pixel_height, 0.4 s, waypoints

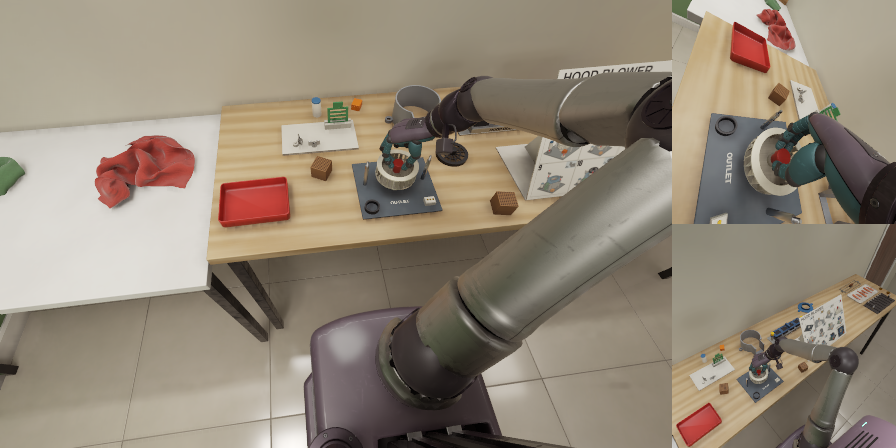R 152 562 514, 0 100 0, -91 0 42, 18, tips 15 30 124, 23 61 124, 6 65 125, -10 43 56, -22 42 51. Base. Camera 646, 0 86 52, 100 0 0

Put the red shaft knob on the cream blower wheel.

R396162082500594500484t500515496i500498499m500492497r500500499l500500500 B499501500
